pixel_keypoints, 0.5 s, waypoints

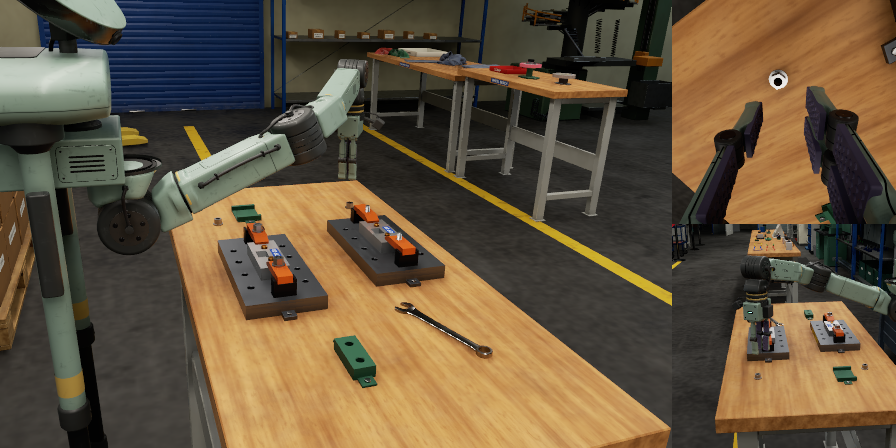R 34 -141 1603, -3 93 36, -19 35 -92, 35. Base. Camera 540, 3 -94 -35

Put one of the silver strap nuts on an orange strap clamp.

R515362509506426504520432512 B500500500
